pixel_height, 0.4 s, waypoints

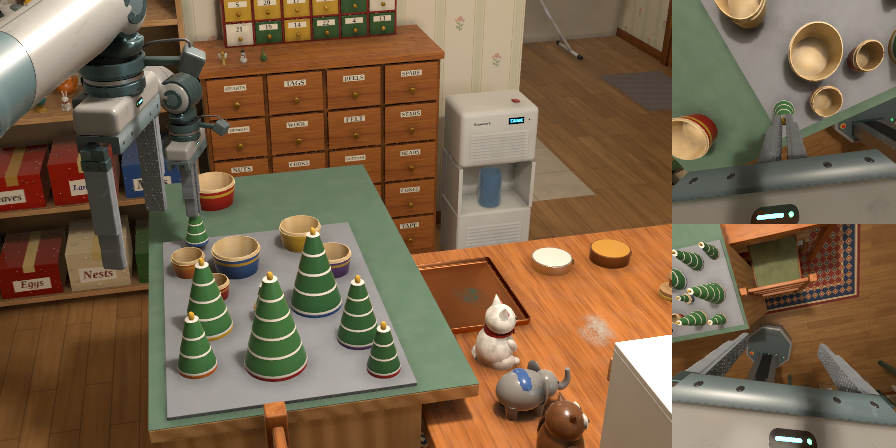R -241 468 886, 0 100 0, -14 0 -99, 128. L -326 842 1673, 0 100 0, -14 0 -99, 9. Base. Camera 947, -1 47 88, 100 3 0

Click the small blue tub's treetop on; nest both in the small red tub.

R135227479500500500500 L204192176500500500492 B500500500
